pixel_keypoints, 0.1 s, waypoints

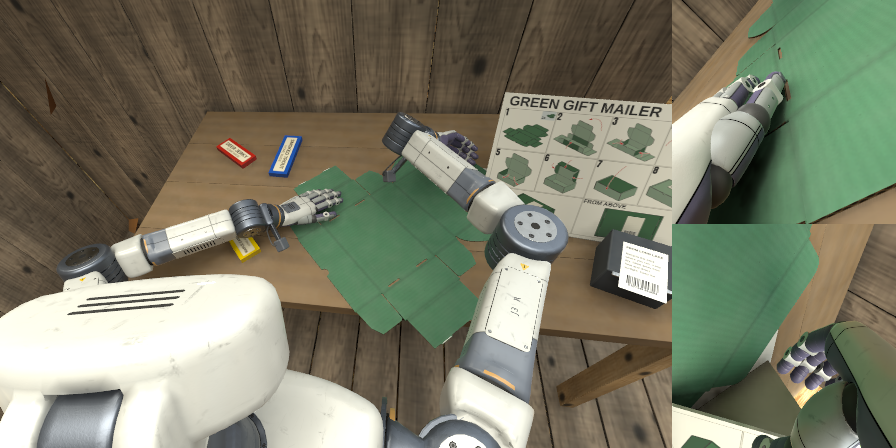R 321 -129 850, 87 49 9, 18 -47 86, 57, tips 15 11 124, 21 83 126, 4 83 125, -12 83 121, -28 85 109. L -58 8 977, 31 42 85, -73 68 -7, 33, tips 55 -104 74, 26 -146 93, 4 -157 97, -18 -147 94, -40 -123 85. Base. Camera 1533, -10 -60 -80

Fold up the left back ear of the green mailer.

R590380500633425504629411497t500500501m500500500r500500500l500499500 L460463483471504483483488484i501505505m501507508r501505506l500500499 B500500500
